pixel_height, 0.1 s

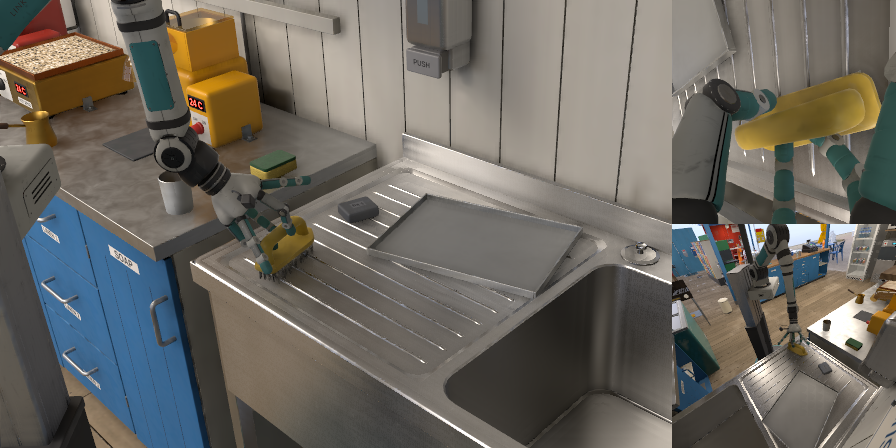R -161 764 1327, 64 76 3, -70 58 42, 33, tips 0 -24 146, 113 -37 129, 14 20 147, -15 20 147, -113 -37 129. Camera 836, -4 49 87, 100 7 0

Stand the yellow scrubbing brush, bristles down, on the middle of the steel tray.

R283236065500500500486t500506500i500500500m497495500r504495500l500500500
